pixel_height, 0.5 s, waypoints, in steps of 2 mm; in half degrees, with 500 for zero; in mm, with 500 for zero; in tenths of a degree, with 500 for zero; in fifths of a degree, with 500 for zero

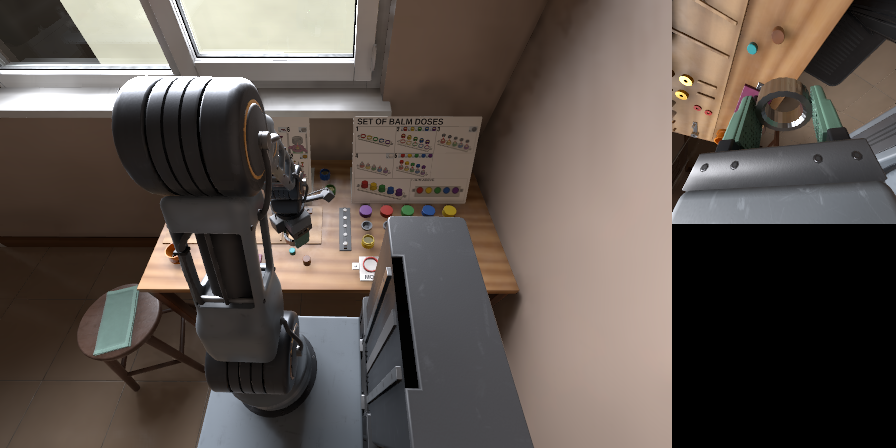R -107 612 411, 0 100 1, 64 1 -77, 55. Base. Head -89 54. Camera 1547, 0 81 58, 100 0 0

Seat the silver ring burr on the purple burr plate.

R294232468500500500490 B635500501
